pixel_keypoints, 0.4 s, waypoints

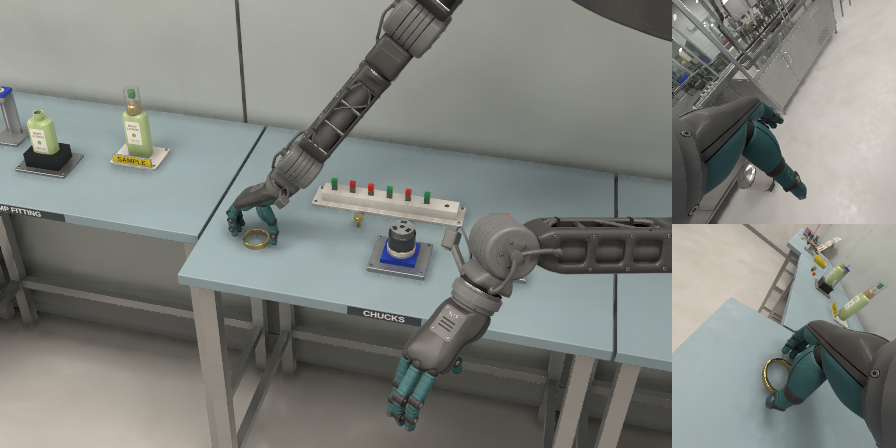R -173 22 1849, 0 79 61, -92 -24 30, 73, tips 15 3 125, 21 91 125, 4 91 126, -12 91 122. L 120 217 1154, 0 79 61, 74 -41 53, 96, tips 15 12 123, 21 -106 124, 4 -106 125, -13 -107 122. Base. Camera 1171, 0 -79 -61

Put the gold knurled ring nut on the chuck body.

R415448502437524503401509502t500502500i500497500m500498500r500498500 L595646500 B500500500
